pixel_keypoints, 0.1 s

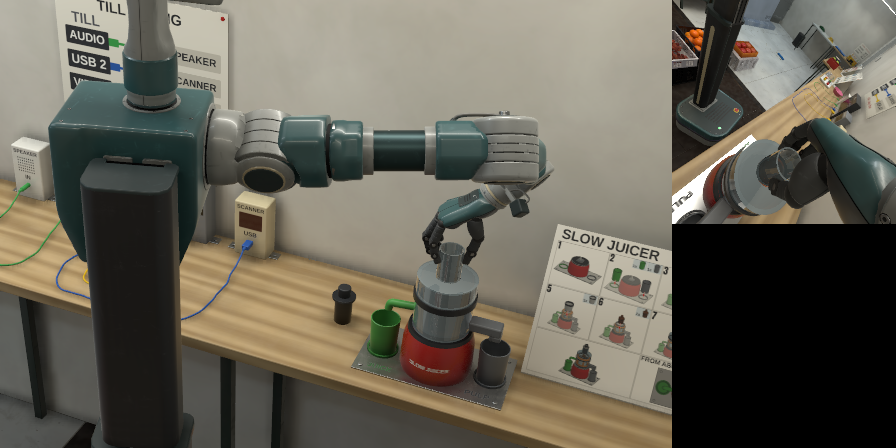R 214 60 1781, -8 84 54, -99 -10 1, 38, tips 15 21 124, 21 73 125, 4 75 126, -12 65 122, -28 68 109. Base. Camera 1989, 6 -85 -52

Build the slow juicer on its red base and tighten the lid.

R624467500626550500603547500t504539485i499476493m500485496r500499500l500500500 B500500500
